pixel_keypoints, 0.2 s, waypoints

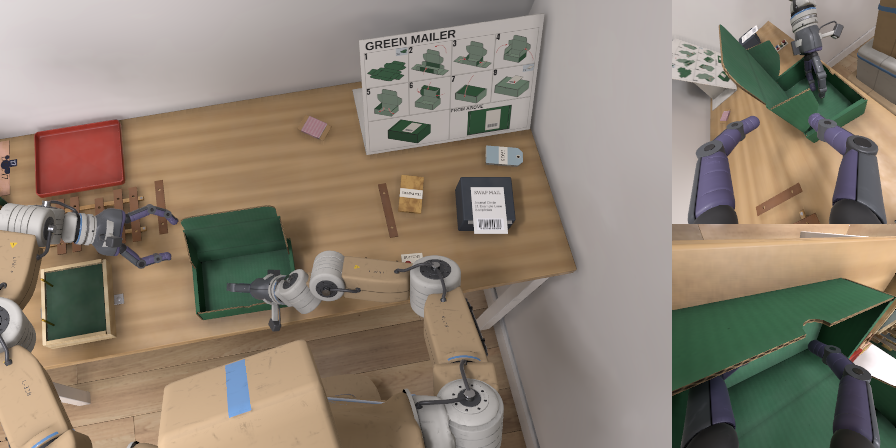R -197 141 1442, -55 4 83, -83 -5 -55, 55, tips 0 -35 145, 0 37 147. L -344 29 1308, 83 12 54, -21 97 11, 58, tips 0 37 146, 0 -37 146. Base. Camera 1438, 0 -35 -94

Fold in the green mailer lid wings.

R439596505433593509395593501t500479501i500500500 L286510505342548507348489505t500500500i500500500 B500500500
